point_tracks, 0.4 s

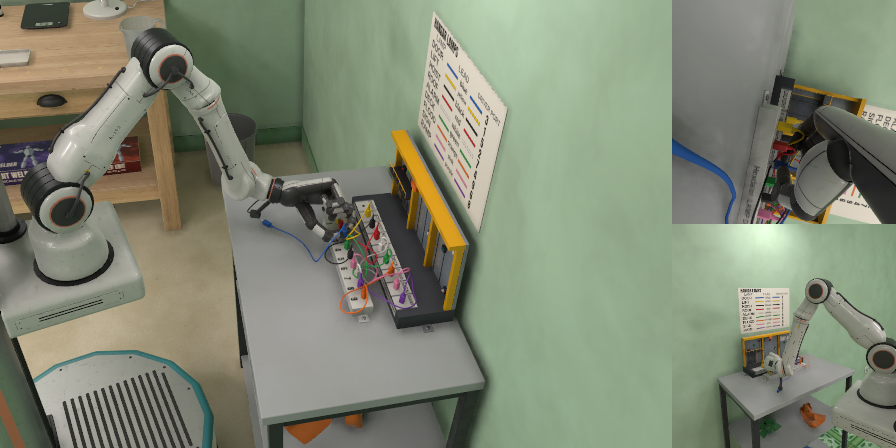R 27 25 1785, 64 74 -20, 74 -51 44, 0, tips 24 52 155, 26 80 157, 9 64 89, -15 61 79, -31 59 72. Base. Camera 2033, 4 -76 -65
0: (315.4, 197.6, 1.809)
1: (342.8, 234.9, 1.780)
2: (348.7, 230.8, 1.789)
3: (0.024, 0.052, 0.155)
4: (0.026, 0.080, 0.157)
5: (0.009, 0.064, 0.089)
6: (-0.015, 0.061, 0.079)
7: (-0.031, 0.059, 0.072)
base: (0.000, 0.000, 0.000)

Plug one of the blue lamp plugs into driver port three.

0: (314.8, 199.6, 1.810)
1: (342.3, 237.1, 1.783)
2: (348.1, 232.8, 1.792)
3: (0.026, 0.068, 0.147)
4: (0.029, 0.064, 0.148)
6: (-0.015, 0.062, 0.078)
7: (-0.031, 0.060, 0.072)
